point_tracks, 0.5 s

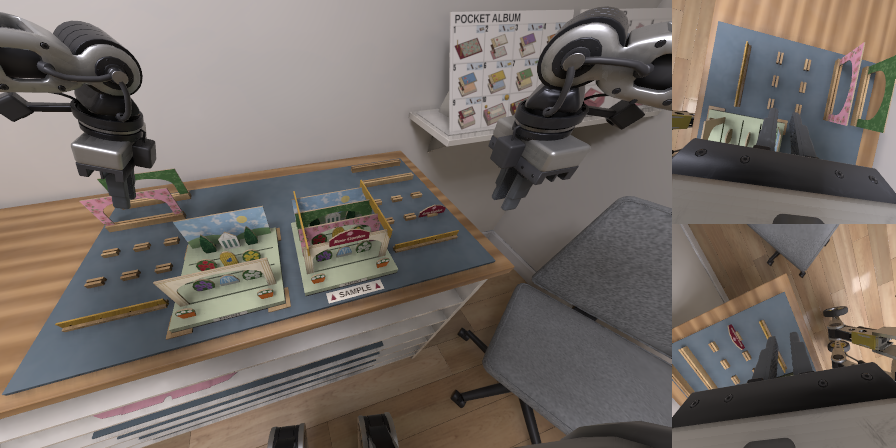R 295 -46 390, 16 68 72, 9 71 -69, 18. L -368 -48 389, -41 71 57, -26 -69 67, 18. Base. Head -6 46. Camera 1299, 0 -70 -72
0: (538.5, 129.5, 0.304)
1: (497.8, 190.1, 0.403)
2: (511.4, 204.0, 0.377)
10: (112.1, 130.0, 0.320)
11: (127.5, 189.1, 0.402)
12: (119.4, 202.4, 0.377)
base: (0.000, 0.000, 0.000)
head: (-0.098, 0.801)

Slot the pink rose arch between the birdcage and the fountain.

0: (538.3, 129.4, 0.304)
1: (497.7, 190.0, 0.403)
2: (511.3, 203.9, 0.377)
10: (106.7, 115.9, 0.390)
11: (120.6, 168.8, 0.471)
12: (113.4, 178.9, 0.446)
